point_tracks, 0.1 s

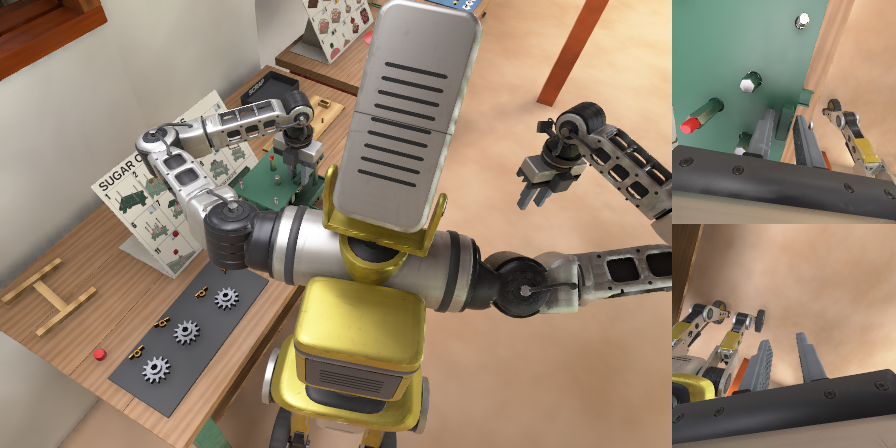R 413 -47 909, -5 61 79, 96 -19 20, 30. L -94 -119 1085, -5 61 79, 88 40 -25, 24. Base. Camera 975, 5 -61 -79
0: (556.1, 159.5, 0.814)
1: (520.0, 202.8, 0.904)
2: (540.5, 198.6, 0.914)
10: (297.1, 139.7, 0.990)
11: (305.4, 179.1, 1.079)
12: (290.5, 172.7, 1.090)
base: (0.000, 0.000, 0.000)

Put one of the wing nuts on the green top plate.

0: (556.0, 159.5, 0.814)
1: (519.9, 202.8, 0.904)
2: (540.4, 198.6, 0.914)
10: (297.1, 137.8, 0.983)
11: (305.1, 177.6, 1.073)
12: (290.2, 171.0, 1.084)
